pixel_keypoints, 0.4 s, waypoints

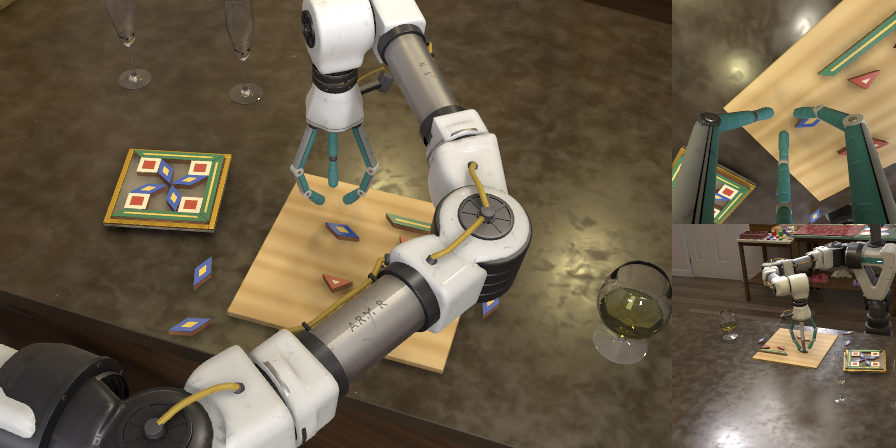R -3 -47 1360, -1 69 72, 4 72 -69, 31, tips 0 -23 200, 19 11 199, -19 11 199. Base. Camera 1820, 0 -70 -72

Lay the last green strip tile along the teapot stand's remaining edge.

R549369491553445491538481491t500500499i500500500m500500500 B500500500
